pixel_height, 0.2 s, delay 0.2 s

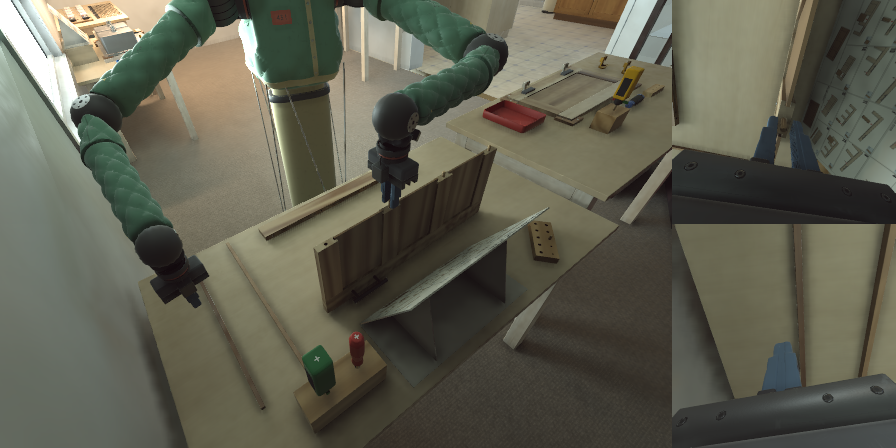R -403 699 472, 0 100 0, 74 0 67, 0. L 93 514 608, 0 100 0, 59 0 -81, 17. Base. Camera 782, -5 69 72, 100 7 0

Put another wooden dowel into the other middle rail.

R194301082 L390195278 B500500500
